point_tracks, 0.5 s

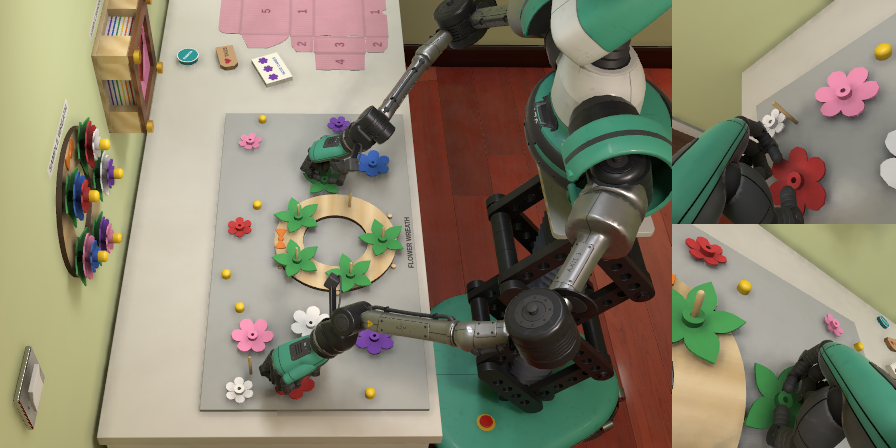R -27 -94 2002, -2 64 77, -95 -26 18, 6, tips 17 31 106, 18 60 108, 6 43 71, -10 40 63, -21 39 57. L -81 284 1661, -3 64 77, 99 -11 13, 16, tips 17 -26 106, 17 -69 108, 6 -44 74, -10 -40 67, -22 -39 59. Base. Camera 1491, 2 -64 -77
0: (323.6, 142.6, 1.909)
1: (328.4, 182.2, 1.999)
2: (317.4, 179.3, 2.004)
3: (0.017, 0.031, 0.106)
4: (0.018, 0.060, 0.108)
5: (0.006, 0.043, 0.071)
6: (-0.010, 0.040, 0.063)
7: (-0.021, 0.039, 0.057)
10: (290.3, 342.1, 1.569)
11: (300.7, 376.0, 1.663)
12: (281.5, 378.6, 1.659)
13: (0.017, -0.026, 0.106)
14: (0.017, -0.069, 0.108)
15: (0.006, -0.044, 0.074)
16: (-0.010, -0.040, 0.067)
17: (-0.022, -0.039, 0.059)
base: (0.000, 0.000, 0.000)

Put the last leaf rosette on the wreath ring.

0: (324.2, 132.9, 1.887)
1: (328.8, 173.4, 1.977)
2: (318.0, 170.6, 1.982)
3: (0.017, 0.032, 0.106)
4: (0.018, 0.058, 0.107)
10: (290.2, 342.1, 1.569)
11: (300.7, 376.0, 1.663)
12: (281.4, 378.6, 1.658)
13: (0.017, -0.025, 0.106)
